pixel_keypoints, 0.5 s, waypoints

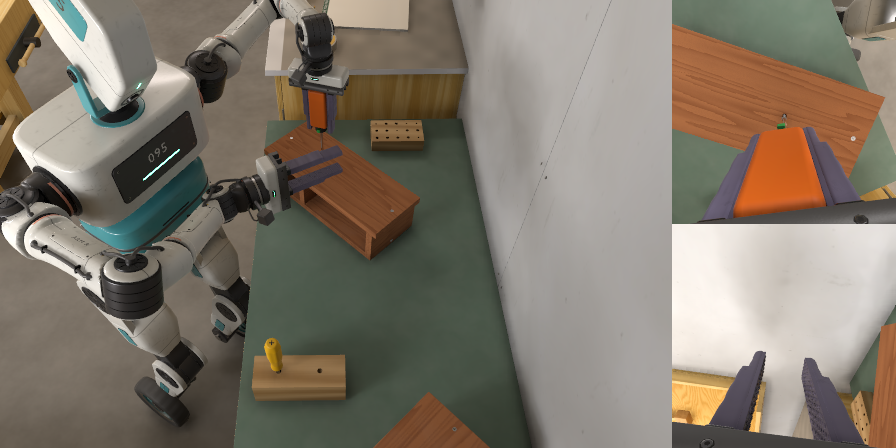R -2 -134 1207, 89 -37 28, 1 62 78, 40. L -36 -241 1390, 2 63 78, -95 -23 21, 42. Base. Camera 1180, -1 -62 -78

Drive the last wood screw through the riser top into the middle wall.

R448434500499389501499419501 L483300510474355509494362510 B500500500
